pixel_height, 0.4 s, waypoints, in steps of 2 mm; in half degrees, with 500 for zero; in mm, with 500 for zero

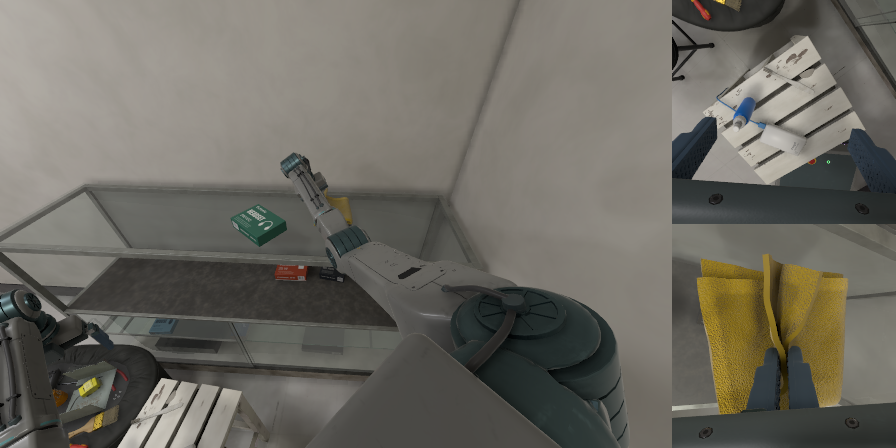R -48 522 798, 42 85 31, 86 -48 16, 6. L -624 627 251, 0 100 0, 75 0 67, 110. Camera 1617, 0 62 78, 100 0 0

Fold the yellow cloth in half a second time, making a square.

R335191572492500520498 L077360495500500500500
